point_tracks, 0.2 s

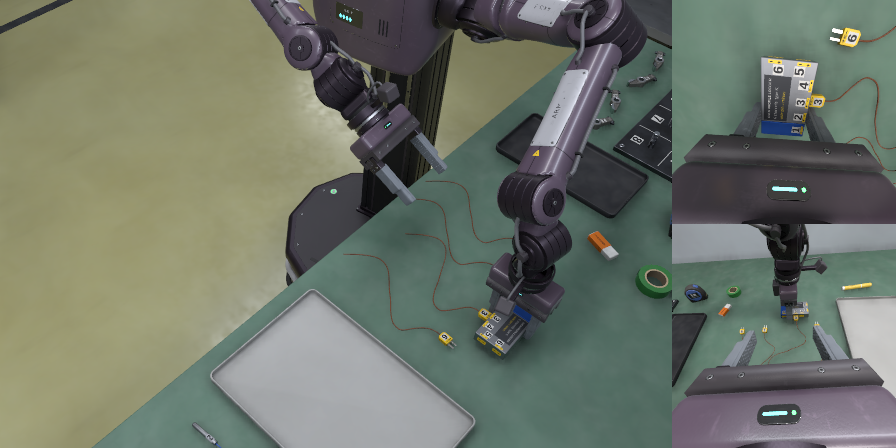R 142 -70 1177, 66 75 6, -63 59 -51, 82. L 298 161 1220, -2 64 77, -75 -52 41, 60. Camera 1059, 2 -64 -77
0: (374.2, 124.2, 1.170)
1: (439.5, 163.0, 1.203)
2: (404.1, 197.8, 1.151)
10: (527.2, 277.0, 1.128)
11: (491.5, 304.7, 1.237)
12: (531.5, 331.9, 1.204)

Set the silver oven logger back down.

0: (374.0, 124.4, 1.170)
1: (439.3, 163.2, 1.203)
2: (404.0, 198.1, 1.151)
10: (525.5, 280.7, 1.135)
11: (495.3, 311.6, 1.240)
12: (524.4, 331.4, 1.216)
